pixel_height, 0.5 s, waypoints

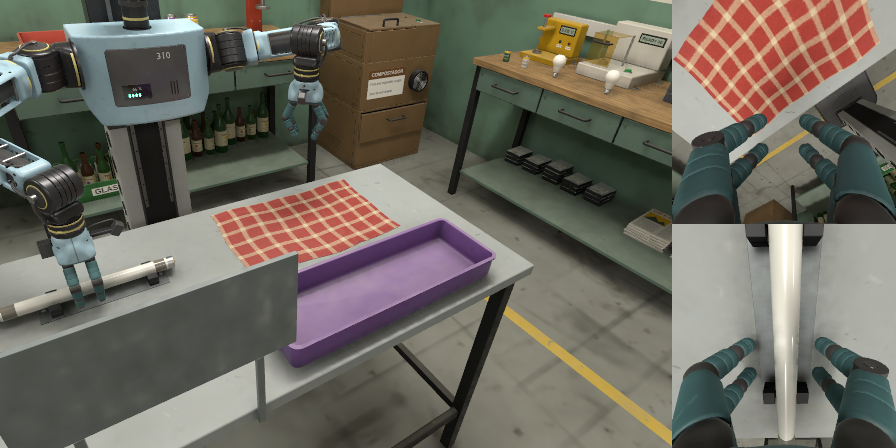R -453 643 680, 0 100 0, 56 0 -83, 62, tips 19 -38 131, 19 40 131, -19 40 131, -19 -40 131. L -49 470 1101, 0 100 0, -100 0 8, 33, tips 19 23 130, 19 -26 131, -19 -26 131, -19 25 131. Base. Camera 673, 4 56 83, 100 -6 0

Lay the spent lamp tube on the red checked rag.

R085284031500500500484t500509500i500492500m500492500r500509500 L304130203500534500503t500502501i500499501m500499501r500501501
